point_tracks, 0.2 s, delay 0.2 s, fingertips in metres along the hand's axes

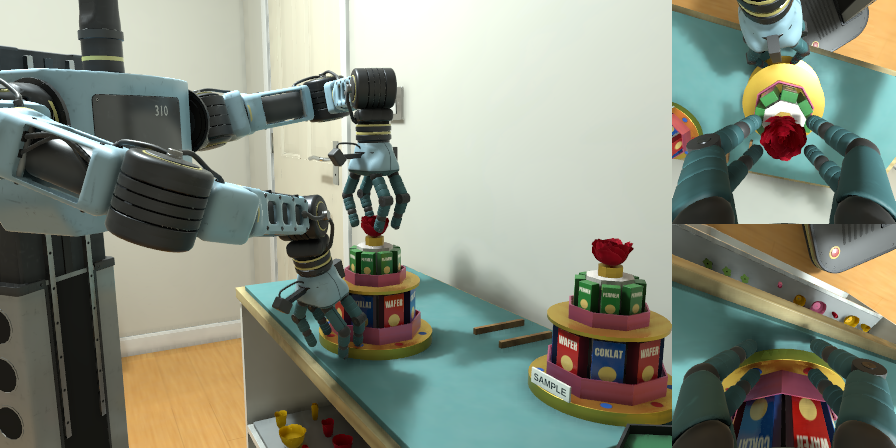R -3 189 964, 22 90 38, -72 -11 69, 54, tips 19 -35 131, 19 35 131, -19 35 131, -19 -35 131. L 66 -7 1004, 3 98 18, -61 -13 78, 46, tips 19 30 131, 19 -31 131, -19 -31 131, -19 31 131. Base. Camera 398, -2 -98 -18
0: (315.9, 274.7, 0.919)
1: (349.5, 343.4, 0.938)
2: (317.2, 332.3, 0.989)
3 thumb: (0.019, -0.035, 0.131)
4 index: (0.019, 0.035, 0.131)
5 middle: (-0.019, 0.035, 0.131)
6 ring: (-0.019, -0.035, 0.131)
10: (372.7, 148.7, 0.982)
11: (361.4, 216.8, 1.029)
12: (386.5, 221.5, 0.978)
13 thumb: (0.019, 0.030, 0.131)
14 index: (0.019, -0.031, 0.131)
15 middle: (-0.019, -0.031, 0.131)
16 ring: (-0.019, 0.031, 0.131)
base: (0.000, 0.000, 0.000)

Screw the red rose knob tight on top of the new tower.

0: (316.3, 275.8, 0.918)
1: (349.6, 344.7, 0.938)
2: (317.3, 333.3, 0.989)
3 thumb: (0.019, -0.036, 0.131)
6 ring: (-0.019, -0.037, 0.131)
10: (373.2, 149.0, 0.981)
11: (354.8, 220.4, 0.996)
12: (392.0, 218.3, 1.010)
13 thumb: (0.019, 0.031, 0.131)
14 index: (0.019, -0.032, 0.131)
15 middle: (-0.019, -0.032, 0.130)
